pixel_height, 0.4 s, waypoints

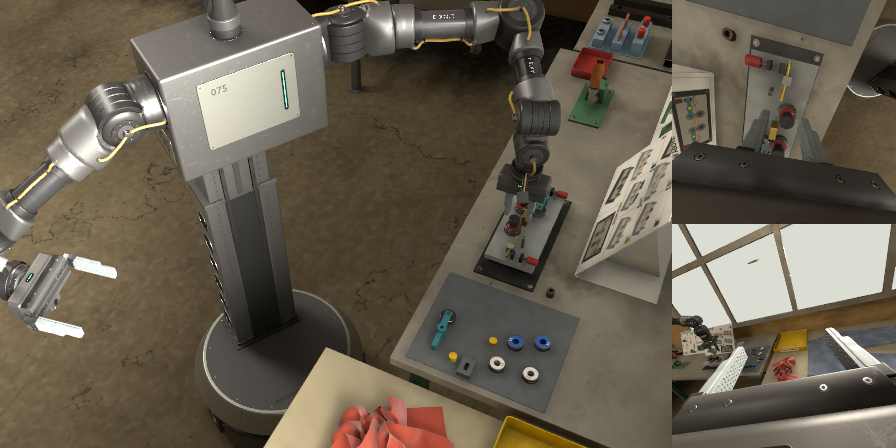R -447 972 750, 96 7 -26, -27 5 -96, 110. L 370 1296 1225, 0 100 0, -88 0 47, 40. Camera 1435, -3 73 68, 100 5 0

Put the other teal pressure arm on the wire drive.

R091299463 L483253130500499500500
